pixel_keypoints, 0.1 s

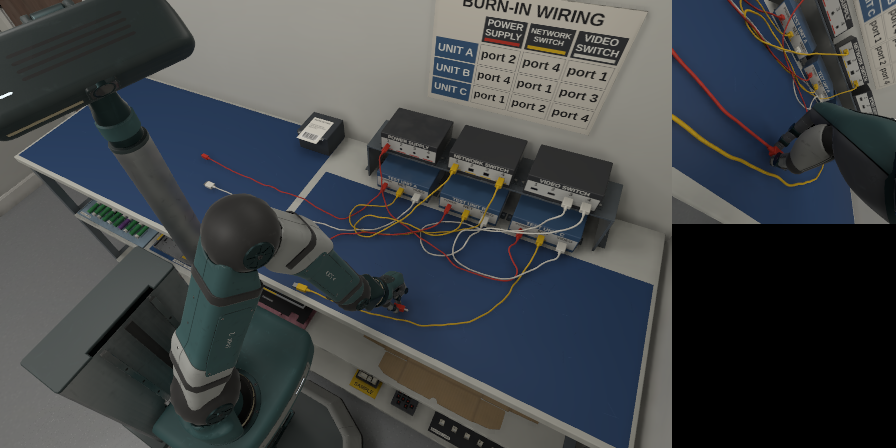R 149 197 1018, 34 70 63, 54 -69 48, 0, tips 14 35 125, 18 56 127, 6 44 68. Base. Camera 1819, -10 -61 -78

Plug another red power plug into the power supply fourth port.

R546569490558618493560612489t504515496i500485494m500500497 B500500500
